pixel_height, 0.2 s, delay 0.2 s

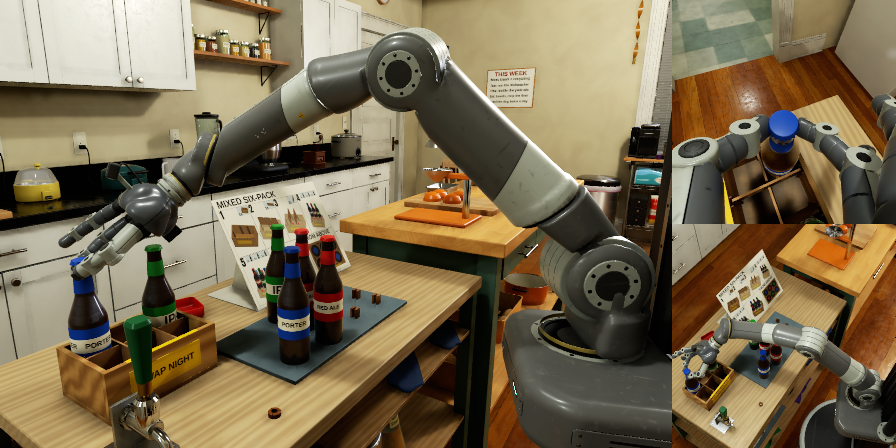R -420 240 738, -70 59 -41, -51 0 86, 19, tips 0 -23 175, 30 94 176, 0 19 177, -30 94 176. Base. Camera 475, 0 23 97, 100 1 0

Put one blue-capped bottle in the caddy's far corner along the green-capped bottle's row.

R085268226500500500487t500499500i500500500m500501500r500500500 B500500500
